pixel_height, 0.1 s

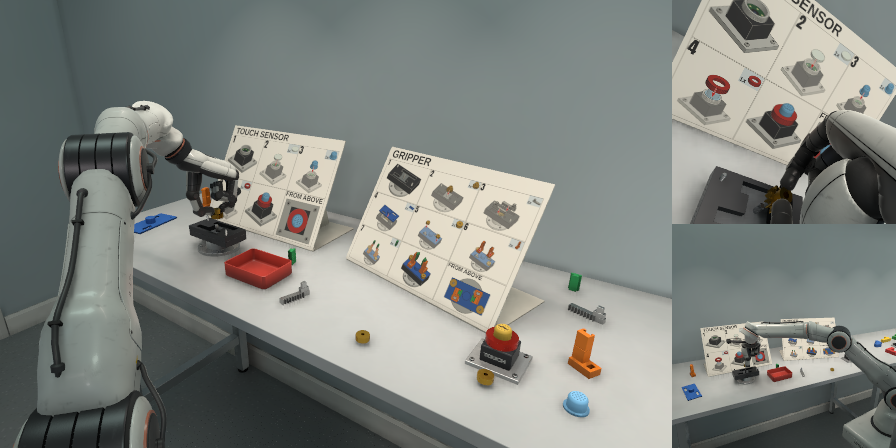R -307 424 1132, 3 100 4, 78 -5 63, 3, tips 24 48 154, 26 82 156, 9 64 89, -14 61 79, -31 59 72. Base. Camera 521, 0 37 93, 100 1 0

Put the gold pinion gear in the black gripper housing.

R216214095500500500497t501505498i501496498m500500500r500500499l501499501 B500500500
